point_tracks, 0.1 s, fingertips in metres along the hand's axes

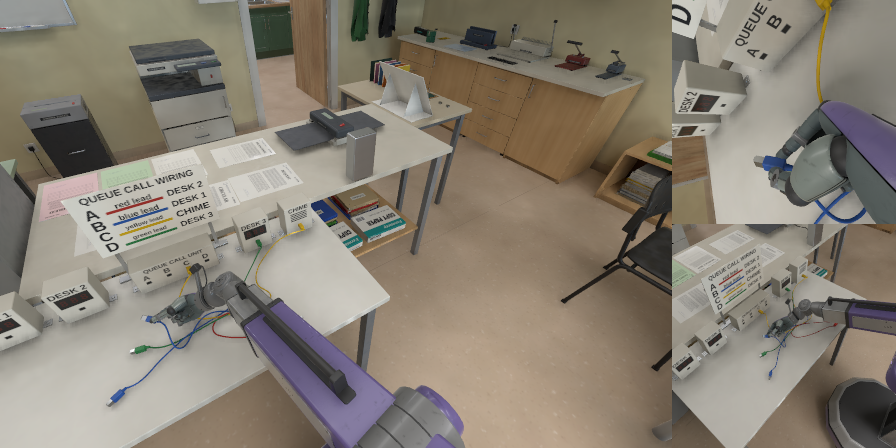R -490 257 842, -82 43 -38, -35 15 92, 0, tips 15 37 121, 16 59 122, 7 33 70, -8 29 64, -17 31 56. Base. Camera 828, 0 -75 -66
0: (198.6, 294.3, 0.887)
1: (154.5, 317.7, 0.832)
2: (155.8, 316.7, 0.851)
3 thumb: (0.015, 0.037, 0.121)
4 index: (0.016, 0.059, 0.122)
5 middle: (0.007, 0.033, 0.070)
6 ring: (-0.008, 0.029, 0.064)
7 little: (-0.017, 0.031, 0.056)
base: (0.000, 0.000, 0.000)

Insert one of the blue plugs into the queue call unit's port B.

0: (202.7, 292.5, 0.900)
1: (157.4, 310.1, 0.849)
2: (159.3, 309.9, 0.868)
3 thumb: (0.017, 0.055, 0.114)
4 index: (0.019, 0.041, 0.115)
6 ring: (-0.008, 0.029, 0.062)
7 little: (-0.017, 0.031, 0.057)
